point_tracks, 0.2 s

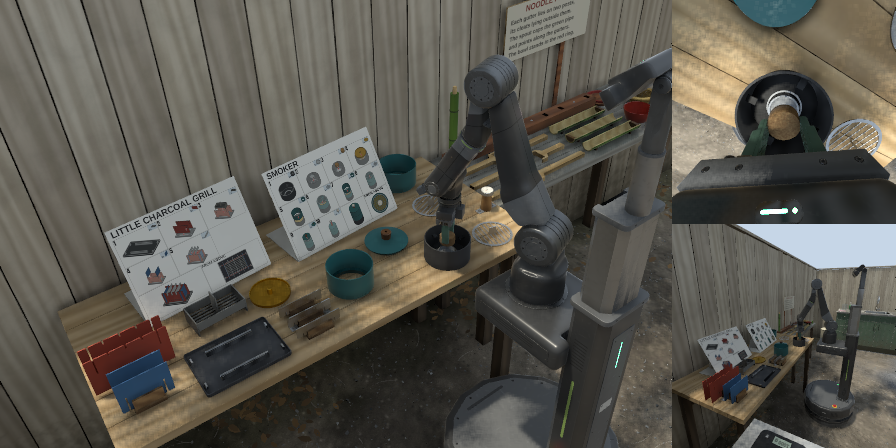R 341 33 1991, 8 80 60, 40 -57 71, 43. Base. Camera 1331, -8 -80 -60
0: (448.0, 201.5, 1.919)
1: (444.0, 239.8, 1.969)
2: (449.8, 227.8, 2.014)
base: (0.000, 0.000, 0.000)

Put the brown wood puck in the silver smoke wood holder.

0: (448.0, 209.6, 1.936)
1: (444.4, 246.4, 1.989)
2: (449.2, 236.2, 2.027)
